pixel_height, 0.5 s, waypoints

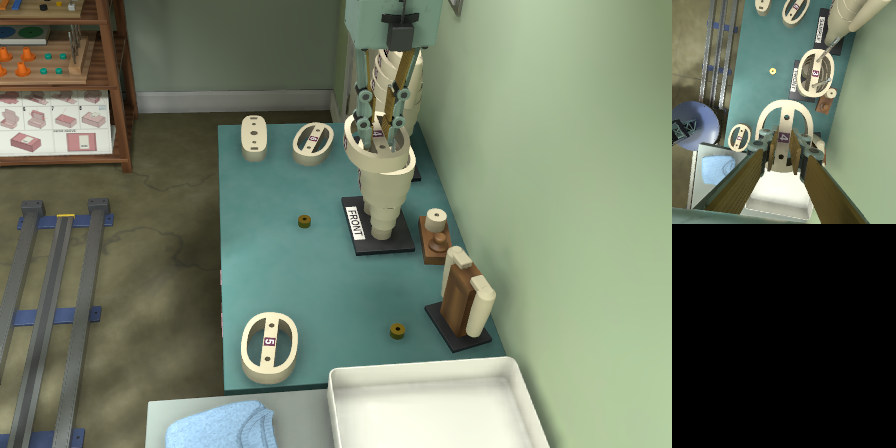R 109 663 975, 0 100 -1, 98 0 19, 21. Base. Camera 1010, 4 66 75, 100 -7 0

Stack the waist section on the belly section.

R397066373500502499489 B500500500
